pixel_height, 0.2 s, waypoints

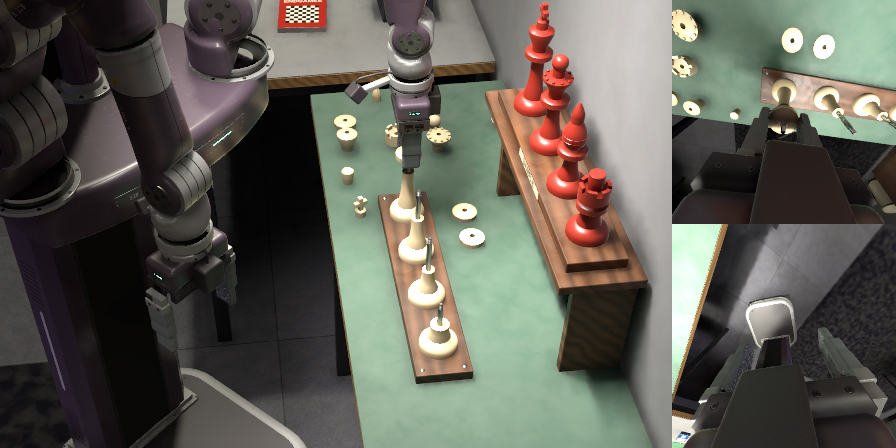R -198 961 911, 0 100 0, -64 0 -77, 94. L 96 1012 1316, 0 100 1, 8 0 -100, 41. Base. Camera 1163, -1 66 75, 100 2 0

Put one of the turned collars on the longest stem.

R197315202500500500500 L408161129500500500494 B500500500
